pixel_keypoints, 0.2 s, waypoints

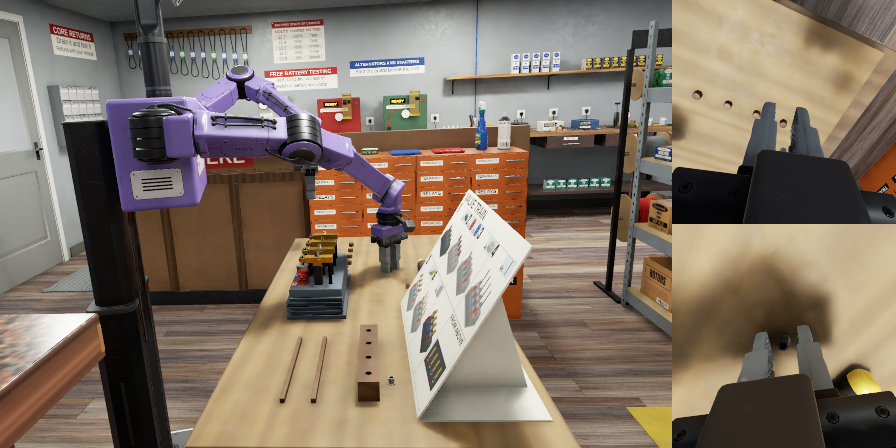R 148 116 1334, 5 97 25, 77 -19 61, 26. L -78 -91 1511, 5 97 24, -13 -24 96, 17. Base. Camera 474, -5 -97 -25

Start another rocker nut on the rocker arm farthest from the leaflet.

R552498500550563506555560494 L472397500474453500475456500 B500500501
